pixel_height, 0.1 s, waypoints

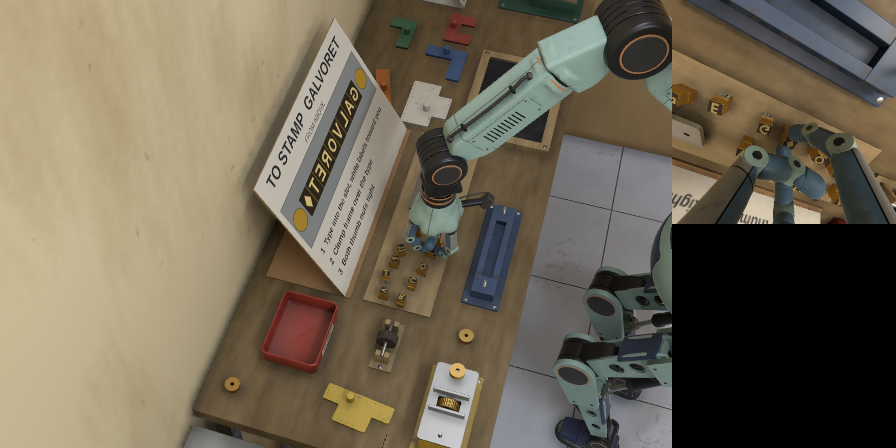R 150 1389 938, 1 100 0, -36 1 -93, 22, tips 0 28 103, 12 7 146, -13 7 147. Base. Camera 1422, -2 81 58, 100 2 0

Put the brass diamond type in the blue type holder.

R433239050499502501485t500500499i492499496m508499497
